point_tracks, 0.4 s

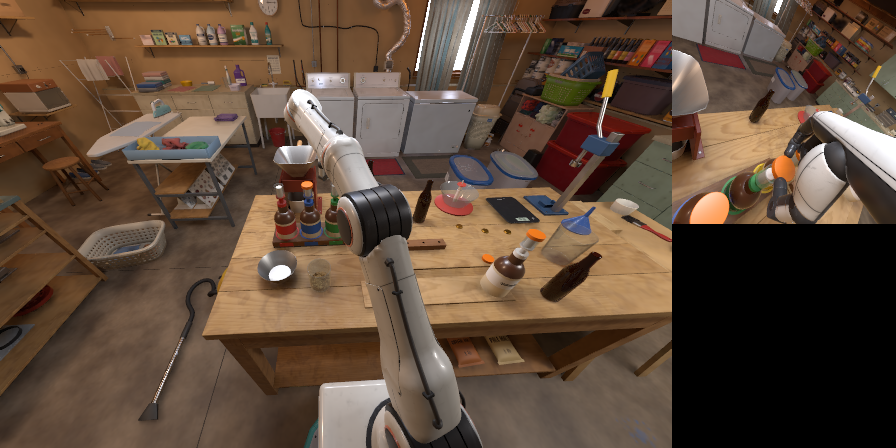R -1 -179 852, 0 75 66, 77 -42 48, 24, tips 23 35 155, 24 95 156, 9 64 89, -15 61 79, -31 59 72. Base. Camera 747, 0 -75 -66
0: (334.8, 145.1, 0.772)
1: (330.3, 177.9, 0.841)
2: (339.1, 174.2, 0.862)
3: (0.023, 0.035, 0.155)
4: (0.024, 0.095, 0.156)
5: (0.009, 0.064, 0.089)
6: (-0.015, 0.061, 0.079)
7: (-0.031, 0.059, 0.072)
base: (0.000, 0.000, 0.000)

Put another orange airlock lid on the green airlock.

0: (334.4, 150.3, 0.785)
1: (331.3, 181.5, 0.858)
2: (336.9, 179.1, 0.871)
3: (0.024, 0.039, 0.153)
4: (0.025, 0.090, 0.155)
6: (-0.015, 0.062, 0.079)
7: (-0.030, 0.059, 0.072)
